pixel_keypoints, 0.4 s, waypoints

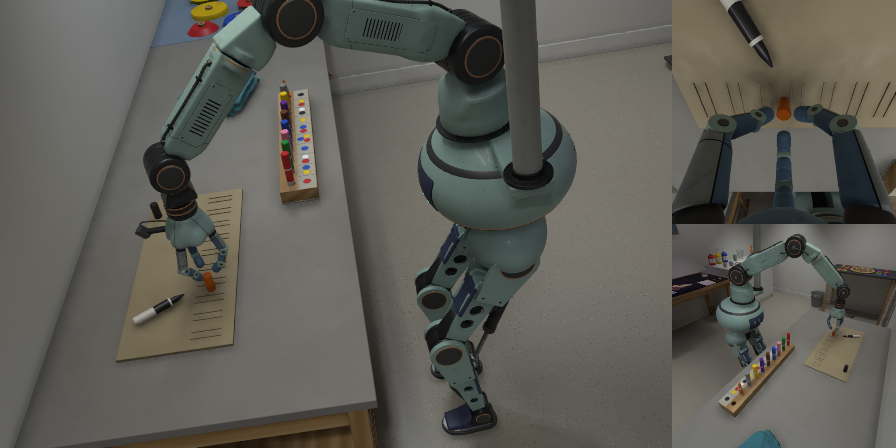R -269 89 1311, 14 76 64, 43 -63 65, 28, tips 0 -22 147, 19 11 147, -19 11 147. Base. Camera 1720, -13 -76 -64

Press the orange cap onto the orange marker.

R355507509365583510376563507t500502500i497499500m503499500 B500500500
